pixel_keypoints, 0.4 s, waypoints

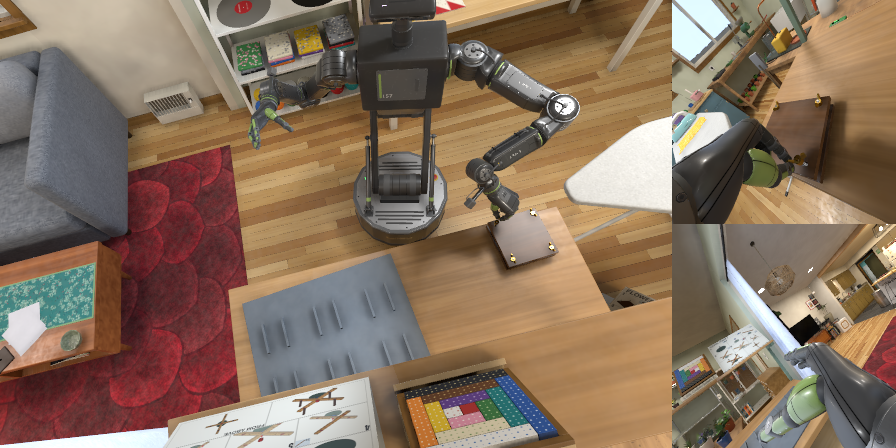R -196 -282 1272, 56 76 -33, -81 42 -42, 96, tips 15 -12 123, 21 106 124, 4 106 125, -13 107 122, -28 104 102. L 553 -23 1353, 19 42 89, -82 -42 38, 0, tips 16 -40 124, 17 -53 126, 7 -45 63, -10 -43 56, -22 -41 51. Base. Camera 2226, -14 -40 -91

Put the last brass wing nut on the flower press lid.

R419329500 L667463502659486501665490501t502488496i502511496m500501500r500500500l501500500 B500500500
